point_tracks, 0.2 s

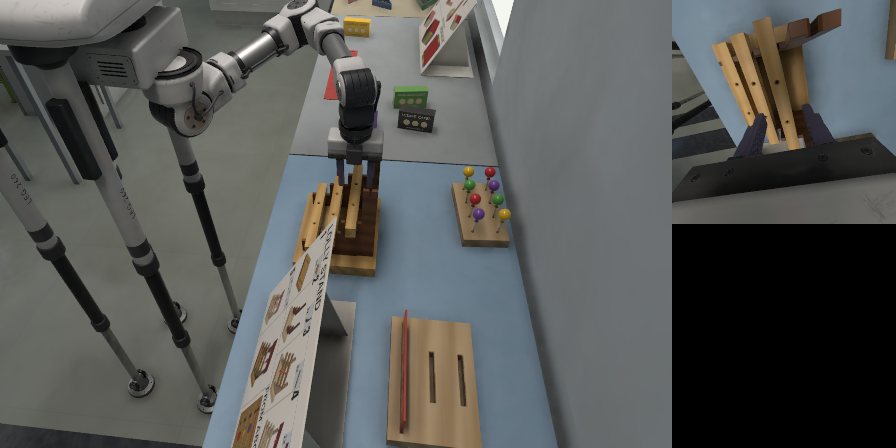R 43 -96 1026, 2 70 72, 99 7 -9, 51. Base. Camera 856, -1 -70 -71
0: (355.0, 133.6, 0.940)
1: (338.5, 178.3, 1.029)
2: (370.5, 180.1, 1.023)
base: (0.000, 0.000, 0.000)

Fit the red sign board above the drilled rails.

0: (357.8, 117.4, 0.893)
1: (340.1, 165.6, 0.982)
2: (373.7, 167.5, 0.976)
